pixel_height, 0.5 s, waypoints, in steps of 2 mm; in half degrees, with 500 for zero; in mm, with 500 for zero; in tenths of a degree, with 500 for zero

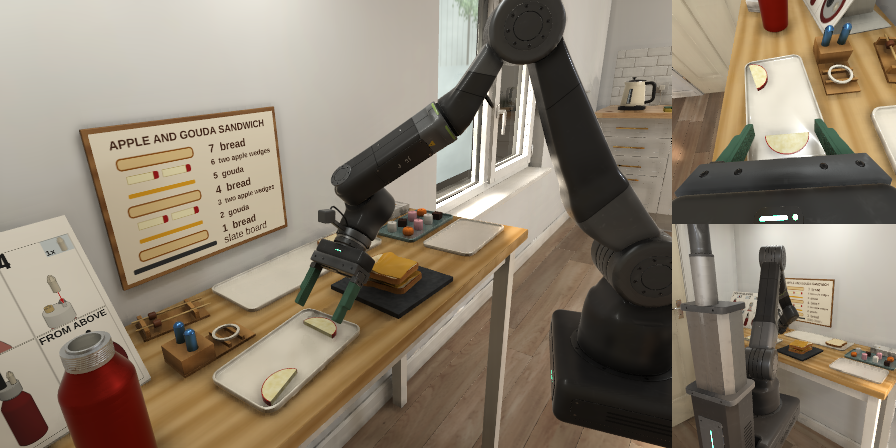R -56 389 647, -49 70 -52, -73 0 68, 86. Base. Camera 1294, -2 34 94, 100 7 0

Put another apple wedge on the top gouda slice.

R316322436500499500500 B500500500
